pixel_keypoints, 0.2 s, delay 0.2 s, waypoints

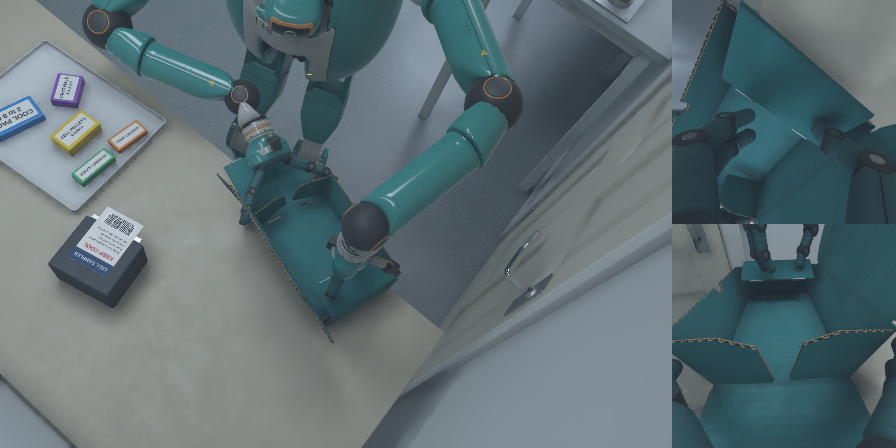R -87 -38 1205, 42 91 3, -84 40 -37, 126, tips 0 -102 126, 12 102 129, -12 102 129. L 8 86 1108, -15 35 92, -39 84 -38, 57, tips 0 37 146, 12 -37 147, -12 -37 146. Base. Camera 1963, 17 -42 -89

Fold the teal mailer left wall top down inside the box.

R431388500t500500500i500500500m500500500 L515543500497594503511551498t500496500i500507500m500511500 B500500500
